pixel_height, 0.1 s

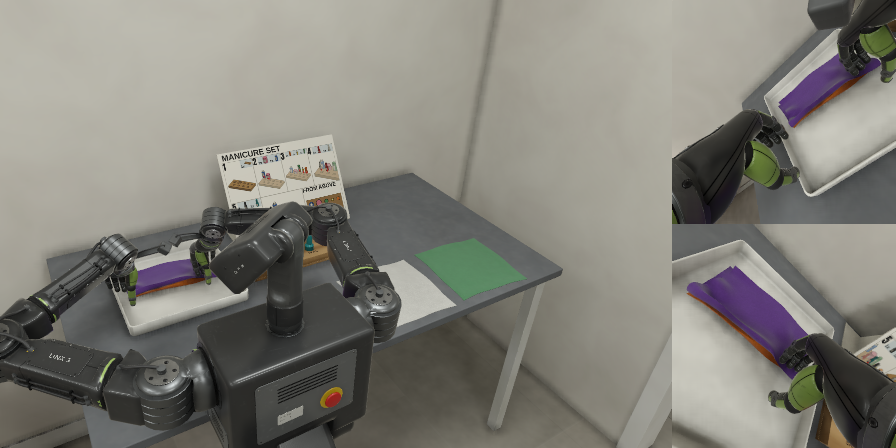R -331 927 1232, 9 99 -12, -56 15 81, 46, tips 15 16 125, 21 77 125, 4 77 125, -12 78 122, -28 79 109. L -478 874 1076, -1 100 0, 45 0 -89, 47, tips 15 -16 125, 21 -78 125, 4 -78 126, -12 -78 121, -27 -80 109. Base. Camera 967, 2 51 86, 100 -5 0

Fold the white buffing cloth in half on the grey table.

R203272048500500500501t500500500i500500500m500500501r500500500l500500500 L132292093t500500500i500500500m500500500l499500500 B500500500
